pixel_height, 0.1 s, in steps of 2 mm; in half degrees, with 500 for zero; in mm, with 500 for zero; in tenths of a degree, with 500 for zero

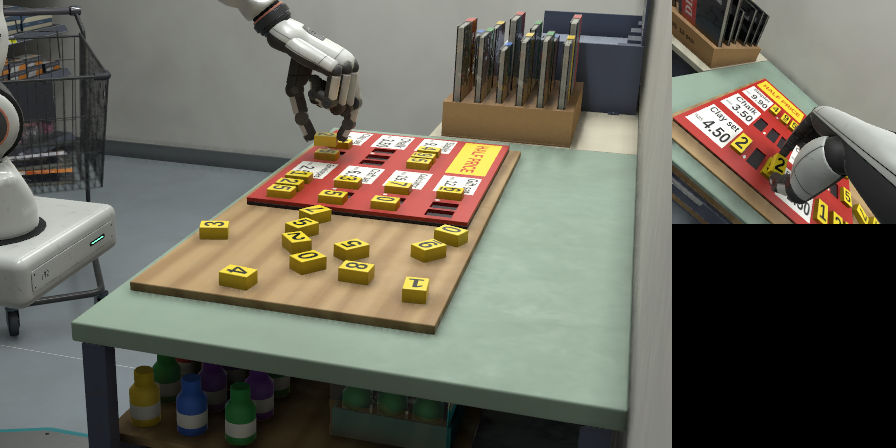R -7 386 1607, 4 100 -1, 99 -4 -14, 19, tips 21 38 176, 21 93 178, 10 63 91, -15 60 82, -31 59 74. Base. Camera 1319, 1 33 95, 100 -2 0

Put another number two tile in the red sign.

R331127465501511500485t500507498i500494498m500499501r500500500l501499501 B500500500
